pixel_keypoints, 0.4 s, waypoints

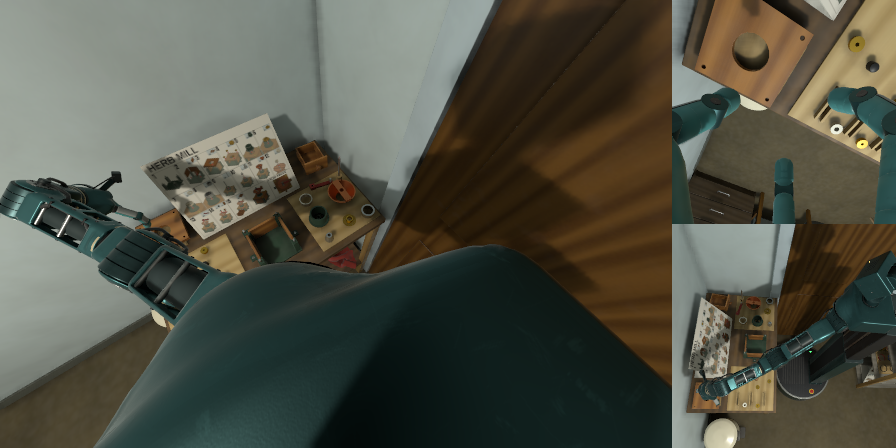R -601 3 646, -1 42 91, 57 75 -34, 81, tips 0 -49 153, 42 24 153, -42 24 153. Base. Camera 1583, 0 -45 -89

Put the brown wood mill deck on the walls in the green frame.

R287498657313502631323540633t500500500i500500500m500500500 B500500500
